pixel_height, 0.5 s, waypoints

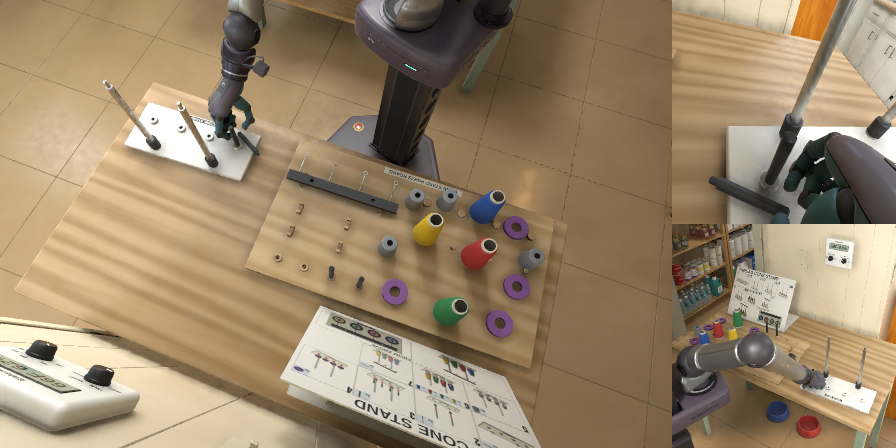R -223 839 542, 22 94 -25, -76 0 -65, 11, tips 17 29 107, 18 65 107, 6 44 74, -10 40 66, -22 39 59. Base. Camera 871, 2 94 34, 100 -2 0

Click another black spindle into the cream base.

R240135021500500501501t500500500i500500500m500500500r500500500l500500500 B500500500
